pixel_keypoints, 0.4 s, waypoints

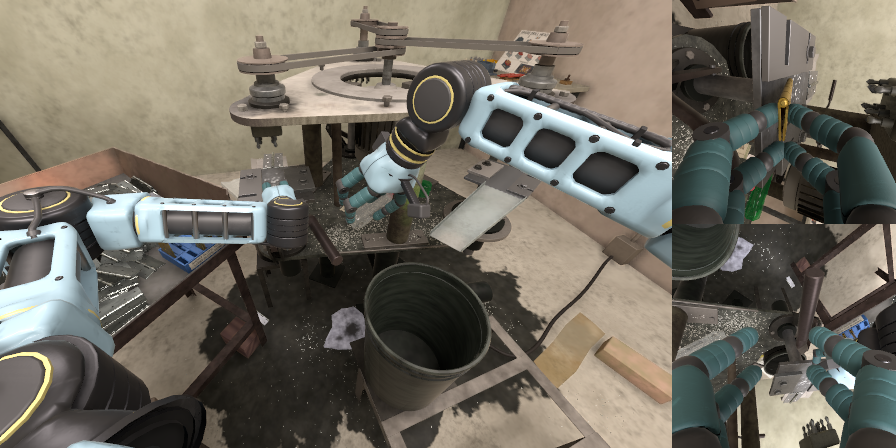R 46 -30 458, -34 49 80, -89 10 -45, 39, tips 19 -28 131, 19 28 131, -19 28 131, -19 -28 131. L -141 -63 621, -29 -28 92, -12 -94 -32, 0, tips 18 8 130, 19 -9 131, -19 -5 130, -19 5 130. Base. Head 29 40. Camera 572, 0 -76 -65

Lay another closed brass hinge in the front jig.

R561404499537472498511475503t500500500i500501500m500500500r500500500 L446492534441468530442476526t500491495i500516491m500515491r500485492 B500500500 E500500
